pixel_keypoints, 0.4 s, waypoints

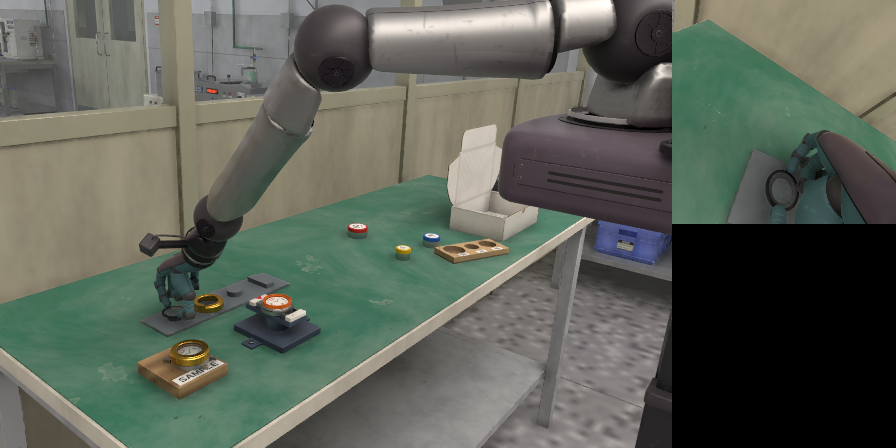R -286 160 1055, -8 96 27, -66 -26 70, 23, tips 17 20 106, 17 73 108, 6 43 71, -10 40 63, -21 39 57. Base. Camera 1303, 4 -95 -31

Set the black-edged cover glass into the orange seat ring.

R339532498343632503336624493t500504499i500495499m500500496r500500496l500501497 B500500500
